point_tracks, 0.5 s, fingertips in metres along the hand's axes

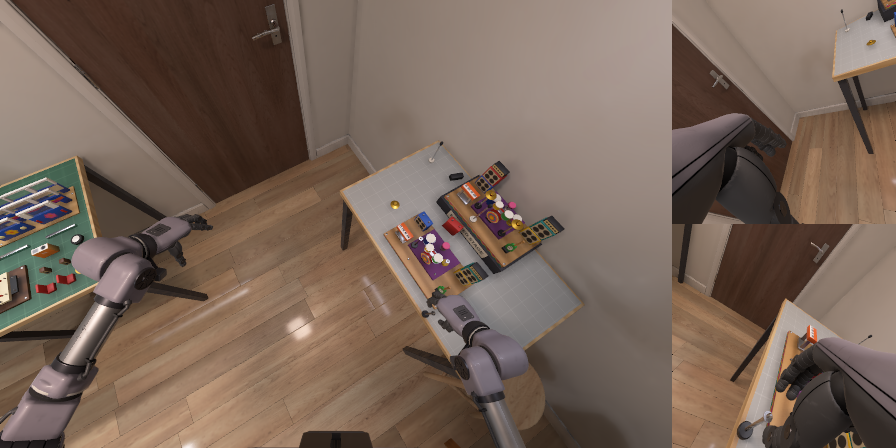R 298 262 749, 0 36 93, -34 -88 33, 38, tips 15 20 125, 23 73 125, 5 73 125, -11 40 66, -27 38 59. L -392 55 705, 0 36 93, -38 86 -34, 96, tips 15 12 123, 26 -105 124, 5 -106 125, -16 -106 122, -40 -102 103. Base. Head 0 69. Camera 1707, 0 -36 -93
0: (453.8, 310.6, 0.637)
1: (440.8, 321.9, 0.739)
2: (431.4, 302.4, 0.759)
3 thumb: (0.015, 0.020, 0.125)
4 index: (0.023, 0.073, 0.125)
5 middle: (0.005, 0.073, 0.125)
6 ring: (-0.011, 0.040, 0.066)
7 little: (-0.027, 0.038, 0.059)
10: (167.1, 227.8, 0.593)
11: (181.6, 261.9, 0.685)
12: (205.2, 224.7, 0.724)
13 thumb: (0.015, 0.012, 0.123)
14 index: (0.026, -0.105, 0.124)
15 middle: (0.005, -0.106, 0.125)
16 ring: (-0.016, -0.106, 0.122)
17 little: (-0.040, -0.102, 0.103)
base: (0.000, 0.000, 0.000)
head: (0.002, 1.200)

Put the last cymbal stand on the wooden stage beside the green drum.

0: (444.8, 311.4, 0.691)
1: (433.7, 321.8, 0.793)
2: (425.4, 303.8, 0.812)
3 thumb: (0.015, 0.021, 0.125)
6 ring: (-0.011, 0.040, 0.067)
10: (167.2, 227.9, 0.593)
11: (181.6, 262.0, 0.685)
12: (205.2, 224.8, 0.724)
